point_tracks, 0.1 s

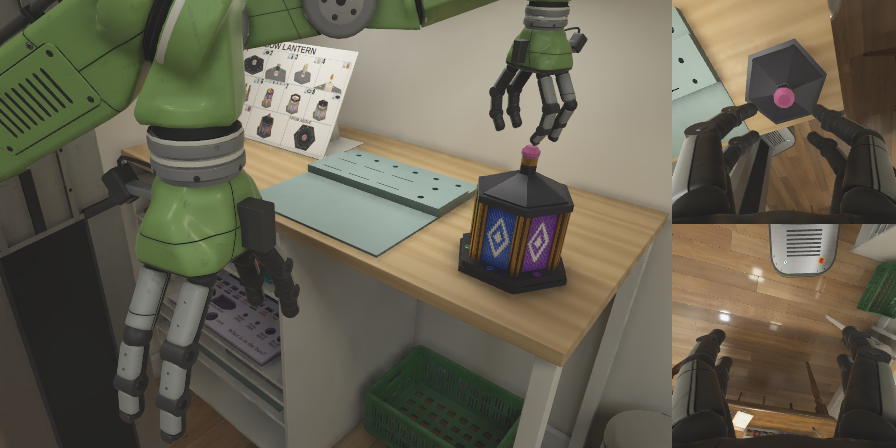R -91 96 410, -1 89 46, 45 -41 79, 126, tips 18 -74 147, 18 74 147, -18 74 147, -18 -74 147. L 300 -152 824, 0 88 47, 46 42 -79, 60, tips 18 38 147, 18 -38 146, -18 -38 146, -18 37 147. Base. Camera 501, 1 -89 -46
0: (203.9, 208.4, 0.355)
1: (151.6, 410.1, 0.352)
2: (270.9, 297.4, 0.468)
3: (0.018, -0.074, 0.147)
4: (0.018, 0.074, 0.147)
5: (-0.018, 0.074, 0.147)
6: (-0.018, -0.074, 0.147)
10: (539.5, 47.1, 0.768)
11: (545.1, 133.5, 0.792)
12: (507.4, 119.8, 0.855)
13: (0.018, 0.038, 0.147)
14: (0.018, -0.038, 0.146)
15: (-0.018, -0.038, 0.146)
16: (-0.018, 0.037, 0.147)
base: (0.000, 0.000, 0.000)

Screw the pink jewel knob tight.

0: (202.7, 208.3, 0.355)
1: (150.8, 410.1, 0.352)
2: (270.3, 297.3, 0.468)
10: (532.7, 24.3, 0.752)
11: (538.3, 113.2, 0.777)
12: (500.2, 100.6, 0.840)
13: (0.019, 0.038, 0.146)
14: (0.018, -0.038, 0.147)
15: (-0.018, -0.037, 0.147)
16: (-0.018, 0.038, 0.147)
